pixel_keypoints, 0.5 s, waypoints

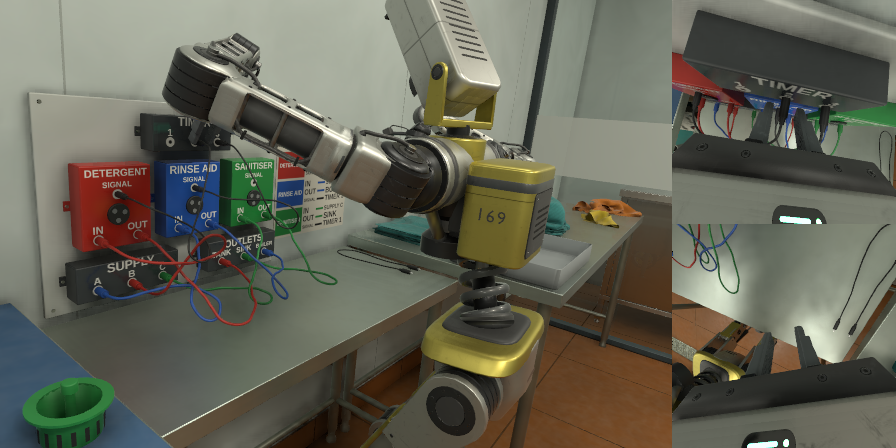R 171 -103 1268, -36 93 0, 10 4 99, 30. L -290 -188 1001, -51 66 55, 64 -13 76, 30. Base. Camera 460, 8 -97 -24

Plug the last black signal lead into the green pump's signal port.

R574407534569468528558467522 L381291390375370401353372397 B500500500
